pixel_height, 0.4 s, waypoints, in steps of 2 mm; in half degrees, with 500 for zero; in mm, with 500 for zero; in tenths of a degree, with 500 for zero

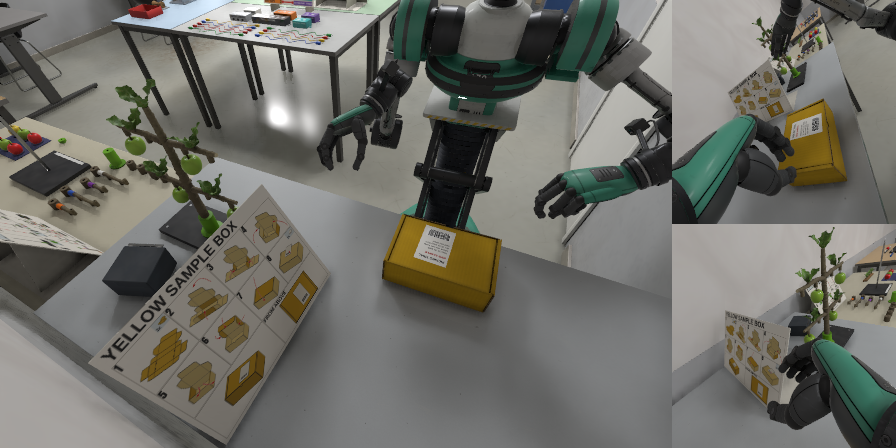R -11 431 551, -8 63 -77, -100 -5 7, 42, tips 15 19 124, 21 75 125, 4 75 125, -12 75 121, -28 78 109. L 406 497 446, -26 96 2, 96 26 -6, 12, tips 15 -33 124, 24 -61 125, 7 -61 125, -10 -40 66, -22 -39 60. Base. Camera 1497, -5 75 66, 100 6 0

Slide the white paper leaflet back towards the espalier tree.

R341180515456486524500t500500500i500500500m500500500r500500500l500500500 L547210500500500500499t500500500i500500500m500500500r500500500l500500500
